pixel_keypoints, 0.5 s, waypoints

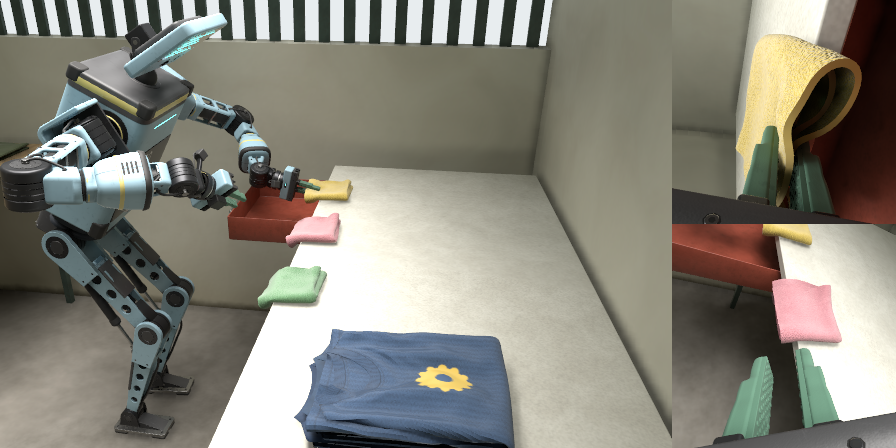R -256 -62 1494, 47 21 86, 81 -49 -32, 20. L -70 -116 2025, 96 27 -4, -22 87 44, 10. Base. Camera 1540, 0 -91 -41

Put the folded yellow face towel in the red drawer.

R371445500 L446432498477450497479443500
